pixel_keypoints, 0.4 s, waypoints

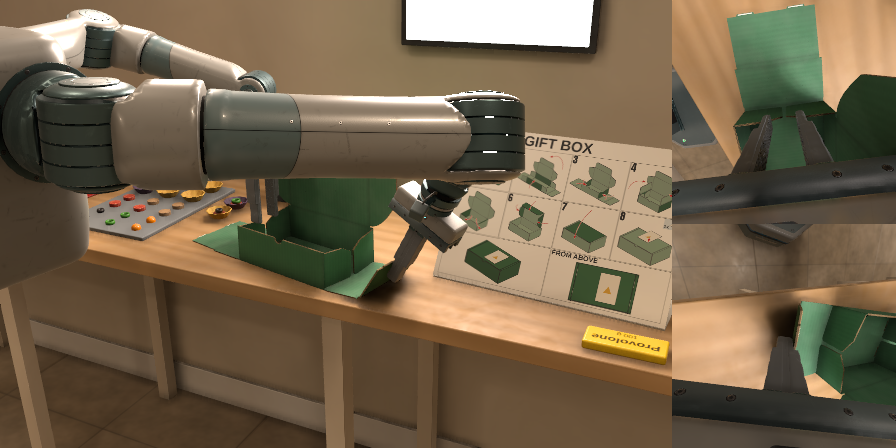R 109 89 1350, -33 73 60, -69 -62 37, 0. L -150 -22 1557, 4 93 38, 63 -31 71, 37. Base. Camera 633, -3 -93 -37

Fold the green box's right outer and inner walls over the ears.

R574491510555571508539548513 L423411503437486504417499501 B500500499
